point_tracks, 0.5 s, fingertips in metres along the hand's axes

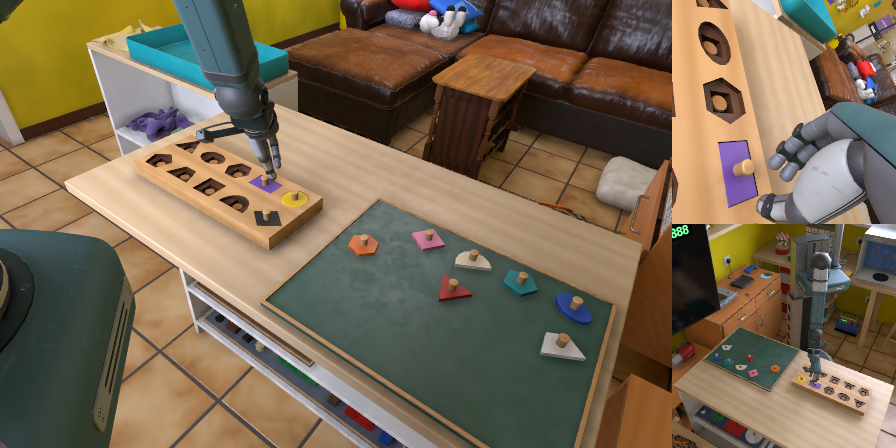R -130 -115 869, 16 75 64, -4 -65 76, 23, tips 15 28 124, 24 67 125, 7 66 125. Base. Camera 559, 5 -77 -64
0: (255.0, 113.2, 0.792)
1: (270.7, 172.8, 0.853)
2: (272.3, 161.2, 0.886)
3 thumb: (0.015, 0.028, 0.124)
4 index: (0.024, 0.067, 0.125)
5 middle: (0.007, 0.066, 0.125)
base: (0.000, 0.000, 0.000)

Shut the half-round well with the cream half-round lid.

0: (310.0, 125.7, 0.759)
1: (322.7, 187.6, 0.816)
2: (325.6, 175.5, 0.848)
4 index: (0.024, 0.065, 0.125)
